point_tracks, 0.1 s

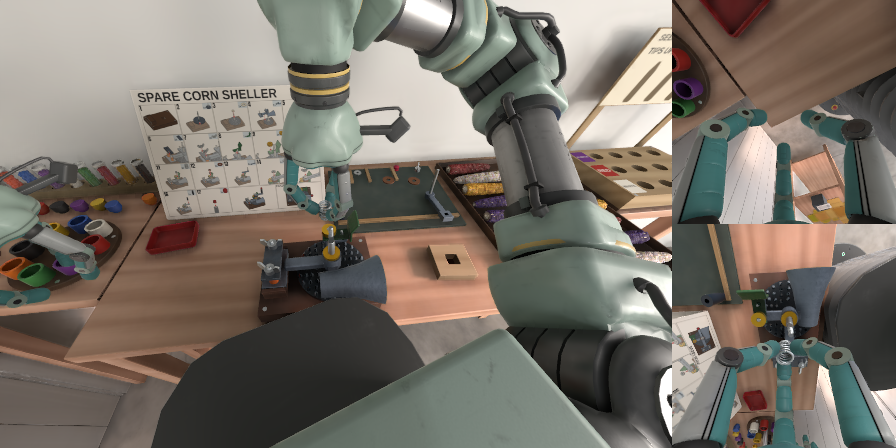R -16 -28 342, 0 68 73, -44 66 -61, 15, tips 0 -14 146, 14 8 146, -14 8 146. L -386 71 318, -1 67 74, 99 -8 8, 45, tips 0 30 146, 27 -15 147, -26 -16 146. Base. Head -22 47. Camera 430, 0 -68 -73
0: (320.7, 126.0, 0.254)
1: (329.5, 197.9, 0.352)
2: (318.8, 211.6, 0.331)
3: (0.000, -0.014, 0.146)
4: (0.014, 0.008, 0.146)
5: (-0.014, 0.008, 0.146)
10: (-41.7, 213.0, 0.229)
11: (87.4, 270.8, 0.320)
12: (37.4, 275.1, 0.315)
13: (0.000, 0.030, 0.146)
14: (0.027, -0.015, 0.147)
15: (-0.026, -0.016, 0.146)
base: (0.000, 0.000, 0.000)
head: (-0.384, 0.821)

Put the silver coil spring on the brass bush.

0: (322.5, 131.3, 0.254)
1: (330.1, 204.4, 0.348)
2: (324.0, 212.6, 0.336)
3: (0.000, -0.006, 0.142)
4: (0.003, 0.002, 0.140)
5: (-0.003, 0.002, 0.140)
10: (-41.5, 212.9, 0.229)
11: (87.5, 270.7, 0.320)
12: (37.4, 275.0, 0.315)
13: (0.000, 0.031, 0.146)
